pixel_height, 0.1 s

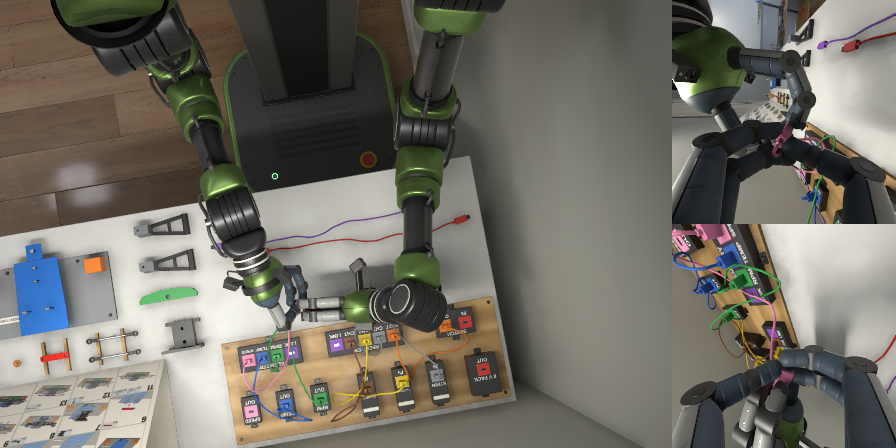R -63 1287 -53, 47 77 -42, 6 45 89, 1, tips 0 -10 128, 12 5 127, -12 13 131. L -59 1271 -57, -96 28 -6, 28 96 1, 0, tips 0 7 126, 12 -8 133, -12 6 125. Base. Camera 1401, 0 100 8, 100 0 0

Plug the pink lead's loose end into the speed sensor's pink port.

R298306114500500500499t500504498i500499500m500494498 L299309130500500500500t500491493i500512489m500497499 B500500500
